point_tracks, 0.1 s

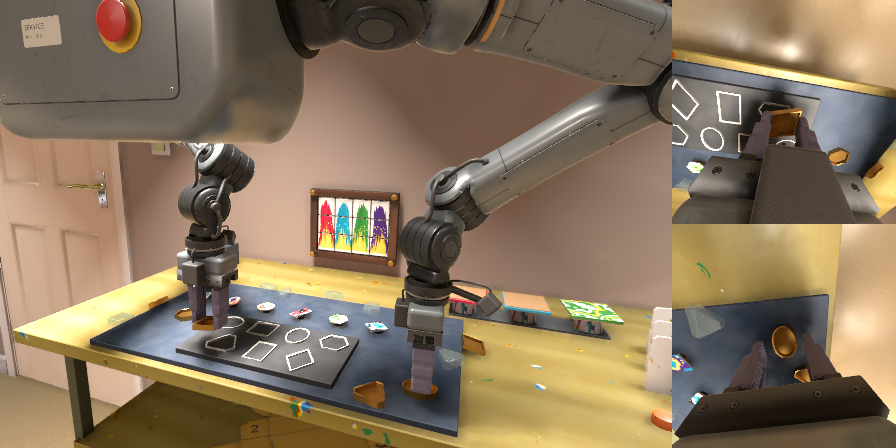R 134 232 589, -2 98 20, -25 19 -95, 51. L -229 171 687, -2 98 19, -94 -9 34, 36. Base. Camera 387, 2 -98 -20
0: (425.9, 299.2, 0.565)
1: (421.8, 359.5, 0.622)
2: (420.2, 385.2, 0.555)
10: (205.8, 253.2, 0.663)
11: (196.2, 314.3, 0.696)
12: (221.8, 319.6, 0.677)
base: (0.000, 0.000, 0.000)

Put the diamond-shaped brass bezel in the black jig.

0: (426.1, 299.5, 0.564)
1: (421.8, 359.8, 0.622)
2: (420.2, 385.6, 0.554)
10: (229.2, 255.5, 0.652)
11: (218.5, 318.6, 0.681)
12: (244.6, 321.8, 0.671)
